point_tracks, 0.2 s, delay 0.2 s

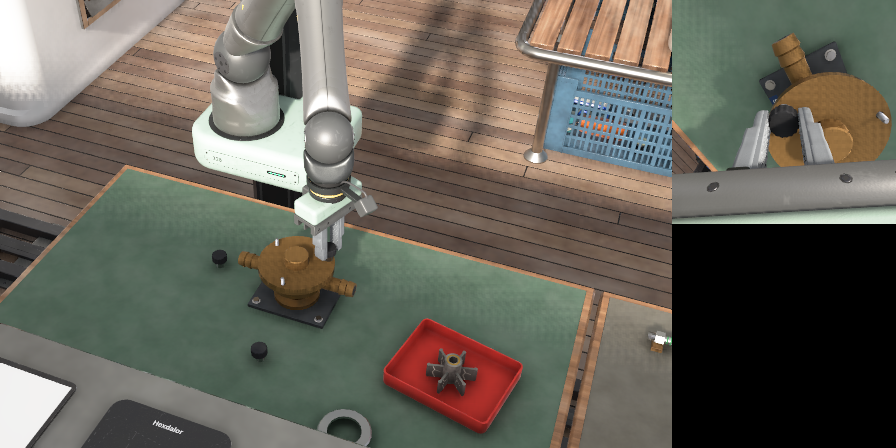R -13 38 1422, -1 75 66, -69 48 -55, 25. Camera 1081, 1 -75 -66
0: (327.7, 190.0, 1.342)
1: (336.7, 239.2, 1.434)
2: (318.1, 252.4, 1.410)

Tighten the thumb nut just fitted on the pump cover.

0: (327.8, 190.7, 1.343)
1: (333.5, 245.3, 1.424)
2: (321.8, 247.2, 1.420)
